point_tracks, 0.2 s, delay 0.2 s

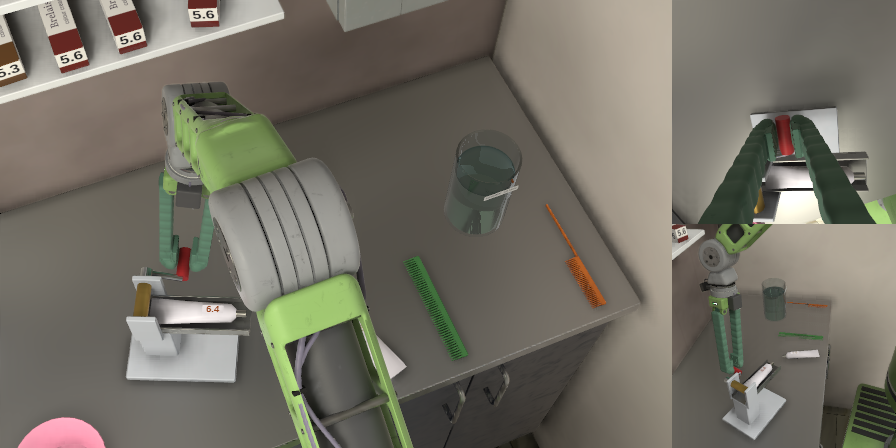R -225 43 1382, -18 55 82, 98 11 14, 16. Camera 1388, 1 -49 -87
0: (187.6, 206.5, 1.284)
1: (171.3, 250.9, 1.380)
2: (195.9, 253.4, 1.385)

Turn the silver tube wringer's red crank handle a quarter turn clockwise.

0: (187.8, 204.2, 1.278)
1: (167.4, 248.5, 1.372)
2: (199.1, 251.9, 1.379)
